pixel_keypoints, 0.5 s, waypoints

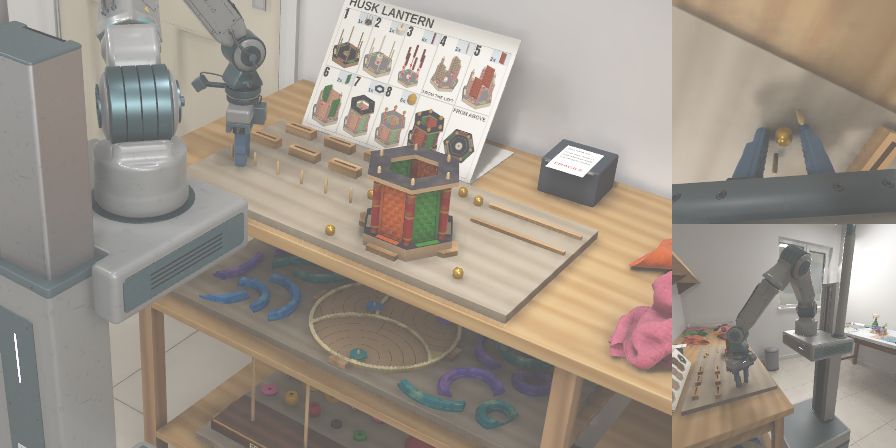R -186 -137 2228, -5 87 50, 10 -49 87, 33. Base. Camera 1027, 5 -87 -50

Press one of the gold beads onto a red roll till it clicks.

R407312499405398506406391493 B500500500
